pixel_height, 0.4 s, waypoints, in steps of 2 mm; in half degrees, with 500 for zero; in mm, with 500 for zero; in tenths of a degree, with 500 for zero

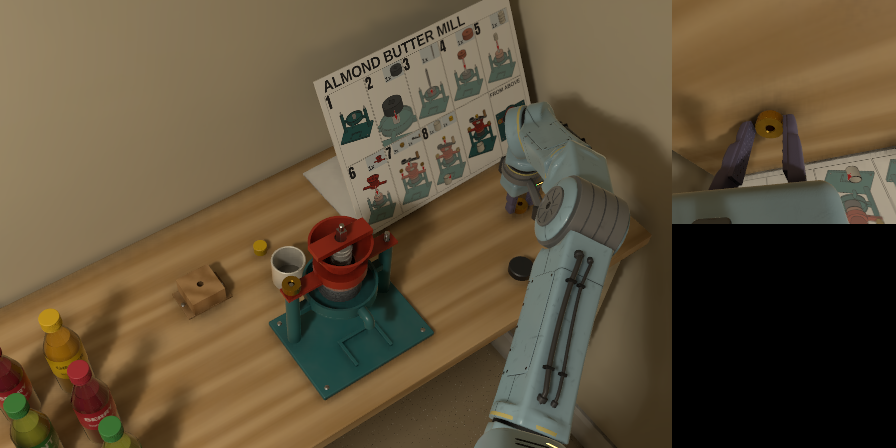R 327 1241 1021, 0 100 0, -89 1 -45, 32. Base. Camera 2062, 1 79 62, 100 -1 0

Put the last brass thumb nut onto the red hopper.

R512204411500500500468 B500500500
